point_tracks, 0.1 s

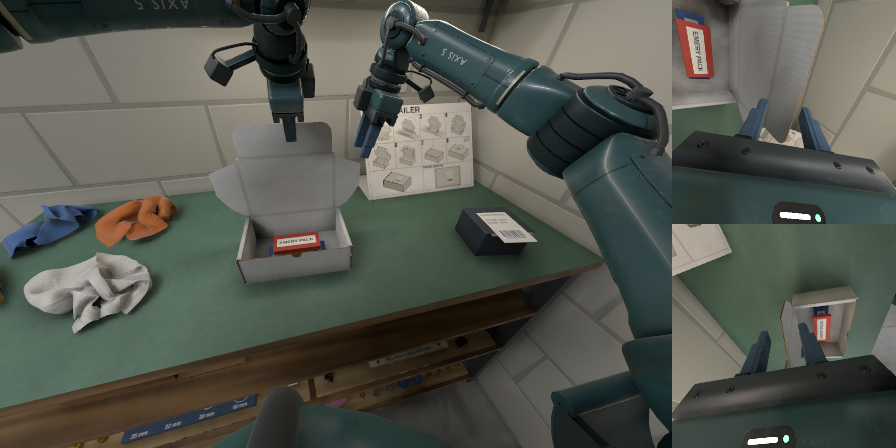R 59 -174 506, -25 70 67, 19 72 -67, 40. L -90 -193 431, -12 24 96, -14 -97 22, 45. Base. Camera 1246, 0 -79 -61
0: (382.1, 87.2, 0.425)
1: (357.8, 139.7, 0.526)
2: (365.0, 152.5, 0.486)
10: (281.6, 65.4, 0.315)
11: (286.8, 108.0, 0.438)
12: (290.1, 137.3, 0.424)
base: (0.000, 0.000, 0.000)

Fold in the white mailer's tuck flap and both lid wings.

0: (380.7, 86.5, 0.431)
1: (356.4, 138.5, 0.531)
2: (363.2, 151.1, 0.491)
10: (284.4, 64.8, 0.324)
11: (288.9, 106.5, 0.447)
12: (292.1, 135.2, 0.433)
